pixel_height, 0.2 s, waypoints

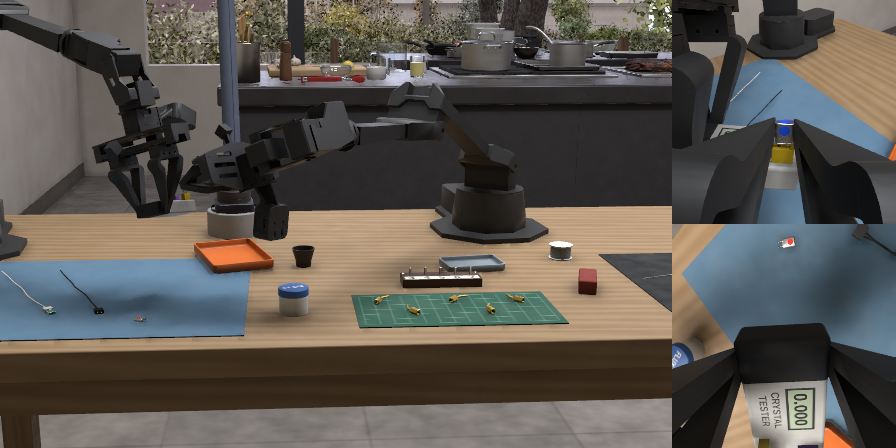R -251 274 1265, 22 96 -18, -84 28 47, 41. L -208 252 1303, -80 39 45, 53 10 84, 10. Camera 413, 0 23 97, 100 0 0

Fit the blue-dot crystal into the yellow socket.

R154206139500500500496 L189186159499500500497
